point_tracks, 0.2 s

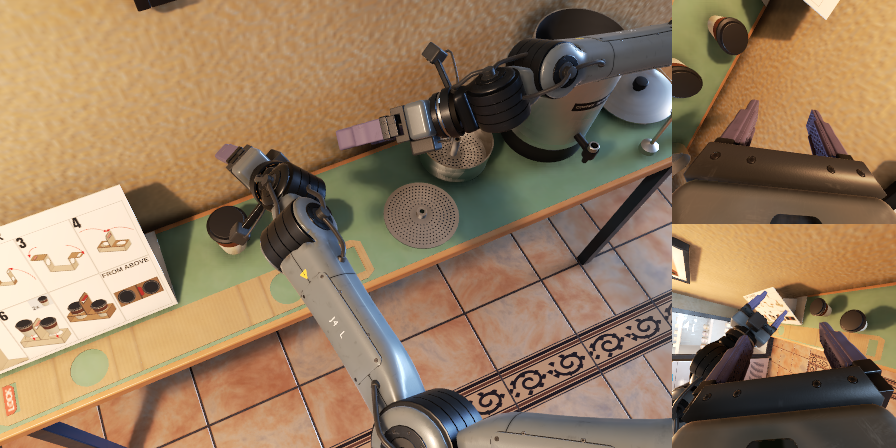R 40 -132 873, -84 15 51, 48 -20 85, 94. L -156 -91 955, -48 -24 84, -60 -61 -52, 68. Base. Camera 1177, -1 -47 -88
0: (435.5, 115.6, 0.811)
1: (343.4, 138.1, 0.824)
2: (377.2, 133.0, 0.922)
10: (267.7, 180.9, 0.853)
11: (221.3, 149.6, 0.932)
12: (257.9, 185.1, 0.977)
base: (0.000, 0.000, 0.000)

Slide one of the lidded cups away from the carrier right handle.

0: (427.9, 108.5, 0.808)
1: (337.4, 138.4, 0.819)
2: (367.2, 122.5, 0.915)
10: (251.1, 188.1, 0.838)
11: (216.4, 160.2, 0.927)
12: (236.1, 182.4, 0.953)
